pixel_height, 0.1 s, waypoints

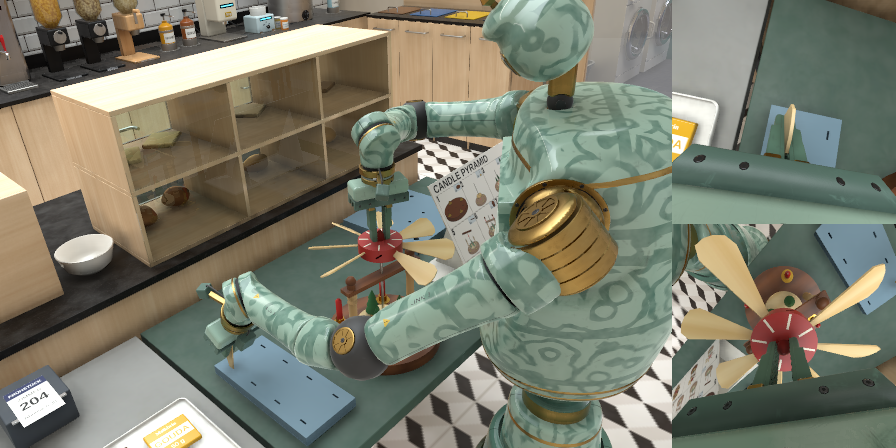R 47 586 1025, 0 100 0, -96 0 -27, 17. L -282 782 928, -35 87 35, 71 0 71, 2. Base. Camera 853, -3 48 88, 100 7 0

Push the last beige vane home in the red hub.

R379233267500500500483 L227348072500500500498 B500500501
